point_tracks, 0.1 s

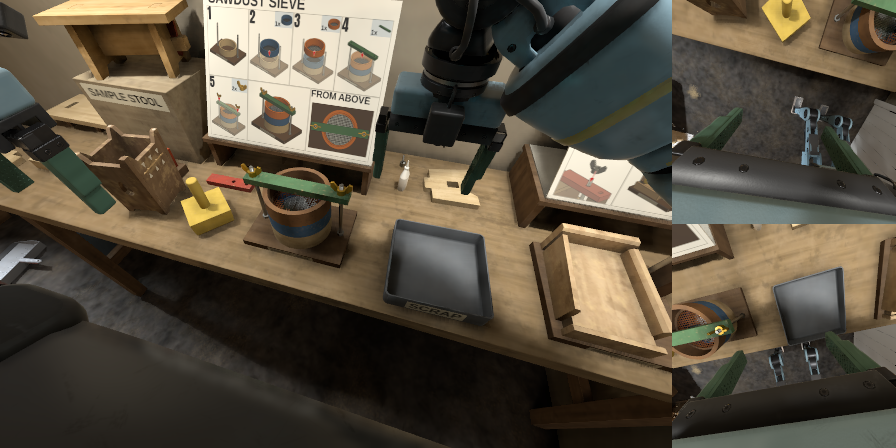R 119 -67 362, 0 63 78, 96 22 -17, 110. L -309 -38 288, 0 63 78, 96 22 -17, 110. Base. Camera 1250, 0 -63 -78
0: (450.6, 84.5, 0.269)
1: (374.5, 166.2, 0.374)
2: (470.0, 183.4, 0.351)
10: (-80.4, 70.5, 0.195)
11: (101.7, 200.2, 0.277)
12: (10.3, 177.4, 0.299)
base: (0.000, 0.000, 0.000)

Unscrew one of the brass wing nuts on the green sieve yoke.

0: (450.1, 84.4, 0.269)
1: (374.3, 166.1, 0.374)
2: (469.7, 183.3, 0.351)
10: (-79.8, 70.6, 0.195)
11: (101.8, 200.1, 0.277)
12: (10.6, 177.4, 0.300)
base: (0.011, 0.030, -0.022)
